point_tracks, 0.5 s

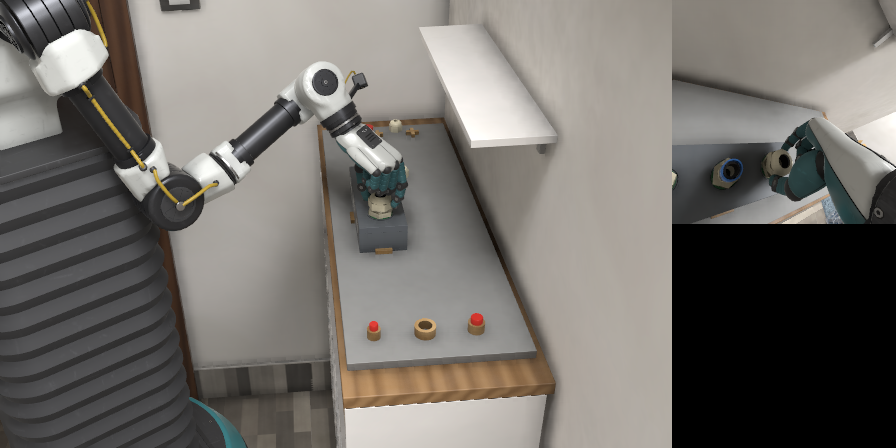R 78 -47 1358, 4 84 55, 85 25 -45, 24, tips 15 20 125, 15 74 125, 6 45 63, -10 42 56, -22 42 51. Base. Camera 796, -3 -84 -54
0: (378.9, 134.6, 1.292)
1: (368.6, 193.4, 1.368)
2: (391.0, 199.4, 1.347)
3: (0.015, 0.020, 0.125)
4: (0.015, 0.074, 0.125)
5: (0.006, 0.045, 0.063)
6: (-0.010, 0.042, 0.056)
7: (-0.022, 0.042, 0.051)
base: (0.000, 0.000, 0.000)

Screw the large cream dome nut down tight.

0: (379.1, 135.0, 1.291)
1: (367.3, 201.6, 1.345)
2: (391.8, 192.4, 1.368)
3: (0.015, 0.014, 0.125)
4: (0.015, 0.079, 0.125)
5: (0.006, 0.044, 0.073)
6: (-0.010, 0.040, 0.062)
7: (-0.022, 0.039, 0.055)
